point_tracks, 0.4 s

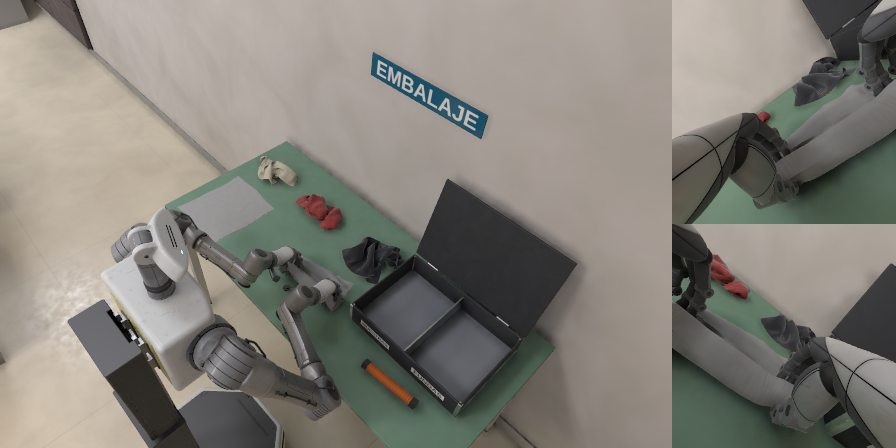R -33 278 1865, 13 53 84, 68 -66 32, 33, tips 14 25 134, 25 74 136, 7 75 136, -12 67 132. L -171 176 1949, 13 53 84, -67 67 -31, 33, tips 14 -25 134, 26 -74 136, 7 -75 136, -11 -66 132. Base. Camera 1603, 2 -67 -75
0: (321.6, 282.7, 1.765)
1: (321.7, 301.3, 1.857)
2: (331.1, 291.4, 1.873)
3: (0.014, 0.025, 0.134)
4: (0.025, 0.074, 0.136)
5: (0.007, 0.075, 0.136)
6: (-0.012, 0.067, 0.132)
10: (285.2, 252.8, 1.849)
11: (287.1, 271.9, 1.941)
12: (296.5, 262.6, 1.958)
13: (0.014, -0.025, 0.134)
14: (0.026, -0.074, 0.136)
15: (0.007, -0.075, 0.136)
16: (-0.011, -0.066, 0.132)
base: (0.000, 0.000, 0.000)

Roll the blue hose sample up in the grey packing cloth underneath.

0: (329.6, 275.1, 1.782)
1: (324.1, 297.9, 1.856)
2: (330.9, 292.3, 1.877)
3: (0.016, 0.049, 0.128)
4: (0.024, 0.060, 0.132)
5: (0.006, 0.066, 0.134)
10: (293.3, 246.6, 1.869)
11: (289.1, 269.4, 1.943)
12: (296.0, 264.4, 1.964)
13: (0.016, -0.050, 0.128)
14: (0.024, -0.059, 0.132)
15: (0.007, -0.066, 0.133)
16: (-0.011, -0.067, 0.132)
